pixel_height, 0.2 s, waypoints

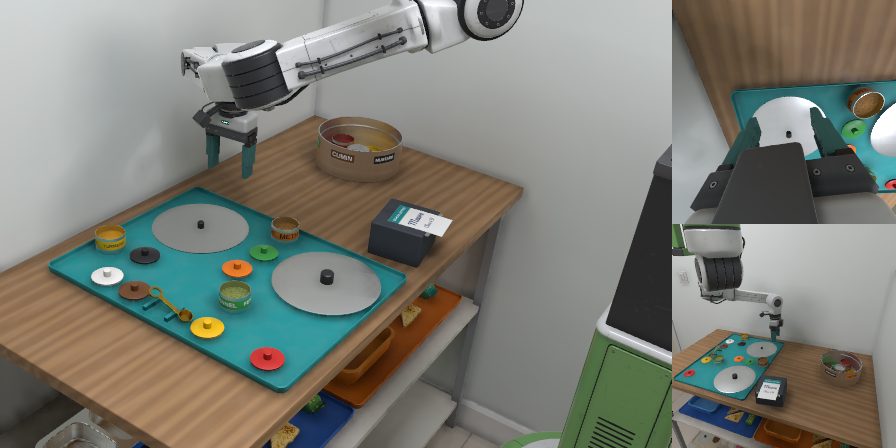R -145 783 1549, 0 100 0, 90 0 -43, 72. Base. Camera 893, 5 50 86, 100 -10 0

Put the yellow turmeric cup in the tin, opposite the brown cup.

R207171110500499500500 B500500500
